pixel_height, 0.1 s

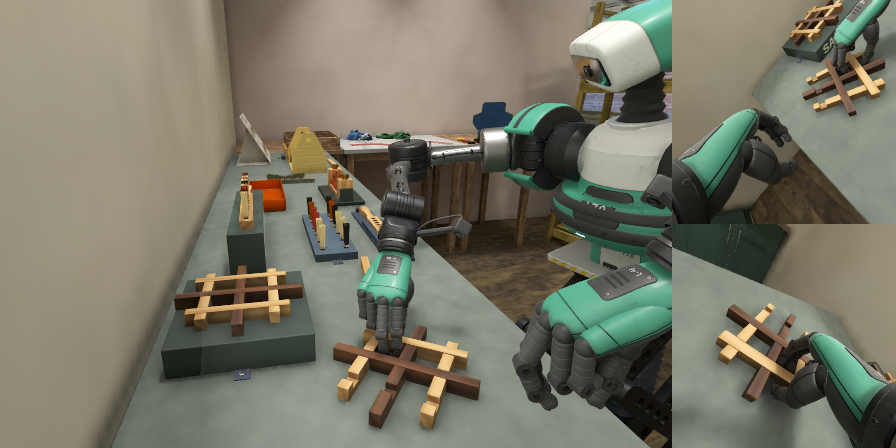R 88 378 557, 1 99 -11, -38 -9 -92, 30, tips 15 24 125, 24 69 125, 7 69 126, -10 41 64, -22 39 59. L 212 266 309, 0 100 0, 99 0 -15, 27, tips 15 -26 124, 24 -68 125, 6 -68 125, -10 -40 66, -21 -39 60. Base. Camera 396, 0 31 95, 100 1 0

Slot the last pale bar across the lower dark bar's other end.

R395327040500501500499t500501500i500500500m500499500r500499501l500500501 L570390130500500500501t500500500i500501500m500500500r500500500l500500500 B500500500
